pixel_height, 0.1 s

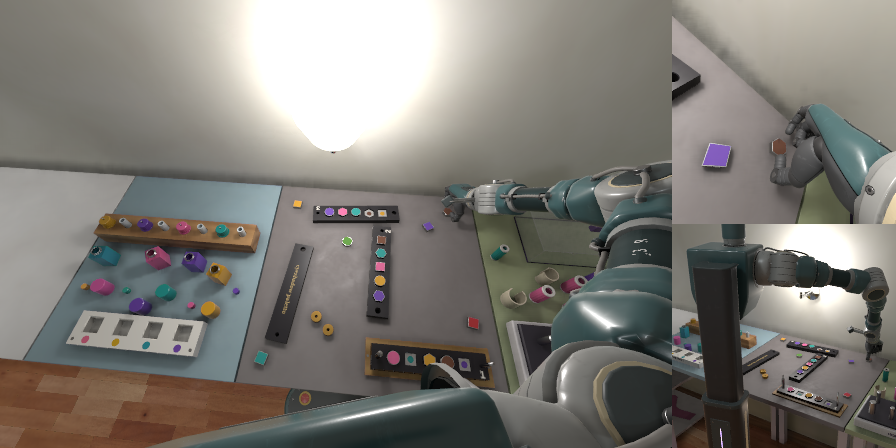R 360 731 500, 0 100 0, -5 0 100, 21, tips 16 22 106, 17 72 108, 6 43 74, -10 41 66, -21 39 60. Base. Camera 752, 0 85 52, 100 0 0

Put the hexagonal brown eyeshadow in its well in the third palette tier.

R447210016500506500501t500500500i500499500m500500500r500500500l500500499
